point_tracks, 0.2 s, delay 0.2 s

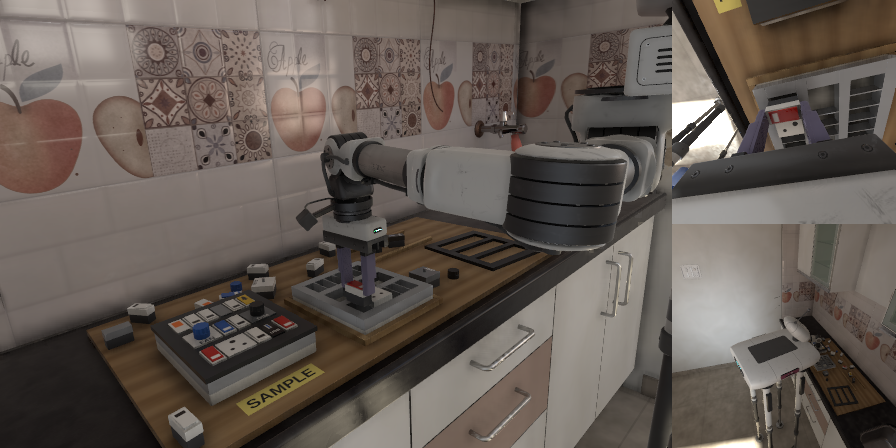R 38 103 754, 8 96 27, -65 -15 74, 44. Base. Camera 1219, -7 -96 -27
0: (351.7, 215.9, 0.721)
1: (369.8, 287.5, 0.730)
2: (344.4, 278.1, 0.778)
base: (0.000, 0.000, 0.000)

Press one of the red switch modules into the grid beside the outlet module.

0: (353.2, 228.8, 0.728)
1: (367.6, 298.7, 0.742)
2: (347.9, 290.8, 0.778)
